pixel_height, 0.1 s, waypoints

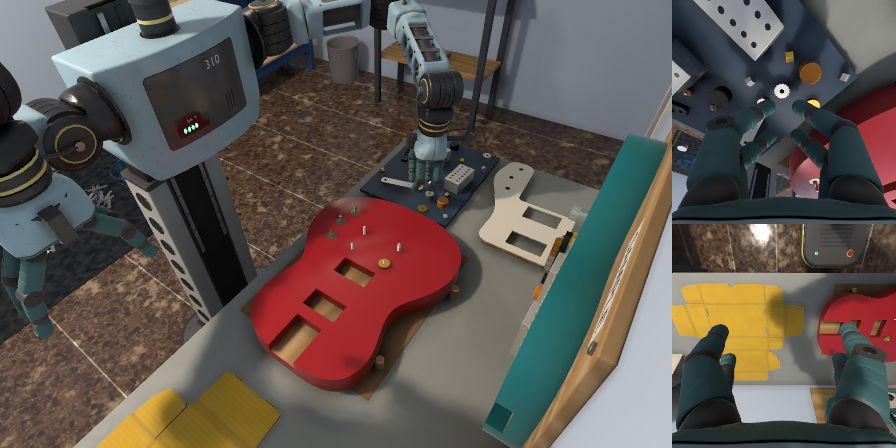R -304 362 299, 0 100 0, 60 0 80, 112, tips 19 -66 131, 19 66 131, -19 66 131, -19 -66 131. L 148 624 748, -9 100 -1, 5 0 -100, 16, tips 19 16 131, 19 -17 131, -19 -16 131, -19 16 131. Base. Camera 684, -5 71 71, 100 7 0

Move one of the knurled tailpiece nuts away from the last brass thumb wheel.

R089278321t500500500i500500500m500500500r500500500 L421182054500497500499t500501501i500499500m500500500r500500500 B500499500
